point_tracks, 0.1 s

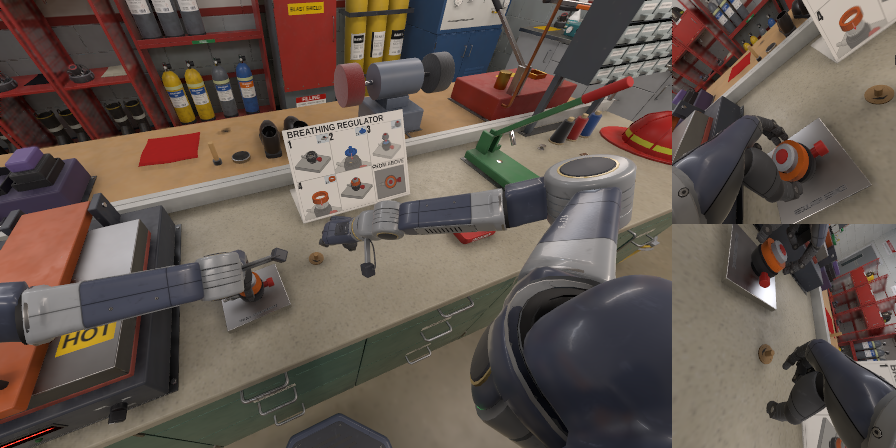R 7 63 738, 6 35 94, -98 -14 11, 36, tips 15 12 125, 15 81 125, 6 44 74, -10 40 66, -21 39 60. L -220 144 644, 1 68 73, 43 66 -62, 66, tips 15 -6 124, 24 -87 126, 6 -87 126, -10 -41 66, -22 -39 59. Base. Head -22 47. Camera 653, 0 -68 -73
0: (334.8, 231.9, 0.626)
1: (347.0, 246.7, 0.735)
2: (327.7, 243.8, 0.742)
3: (0.015, 0.012, 0.125)
4: (0.015, 0.081, 0.125)
5: (0.006, 0.044, 0.074)
6: (-0.010, 0.040, 0.066)
7: (-0.021, 0.039, 0.060)
10: (231.7, 252.3, 0.556)
11: (250.0, 295.7, 0.618)
12: (242.4, 267.8, 0.671)
13: (0.015, -0.006, 0.124)
14: (0.024, -0.087, 0.126)
15: (0.006, -0.087, 0.126)
16: (-0.010, -0.041, 0.066)
17: (-0.022, -0.039, 0.059)
base: (0.000, 0.000, 0.000)
head: (-0.385, 0.822)

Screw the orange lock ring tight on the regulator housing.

0: (334.9, 231.9, 0.626)
1: (347.1, 246.6, 0.736)
2: (327.8, 243.7, 0.742)
3: (0.016, 0.012, 0.125)
7: (-0.021, 0.039, 0.059)
10: (232.6, 252.4, 0.557)
11: (257.9, 291.4, 0.626)
12: (235.9, 272.1, 0.663)
13: (0.014, -0.006, 0.124)
14: (0.024, -0.086, 0.126)
17: (-0.021, -0.039, 0.060)
